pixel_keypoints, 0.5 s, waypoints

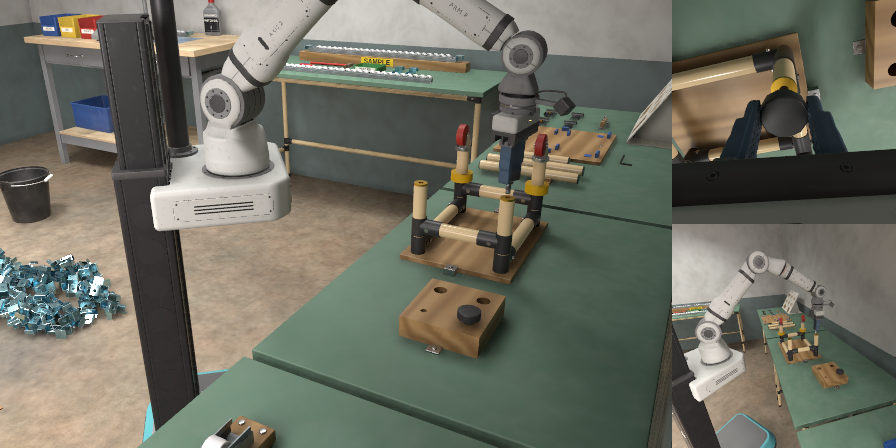R 329 -95 1185, 0 91 41, -61 33 -72, 38. Base. Camera 614, -2 -91 -40

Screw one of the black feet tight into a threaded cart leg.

R679340503677427500666437506 B500500500
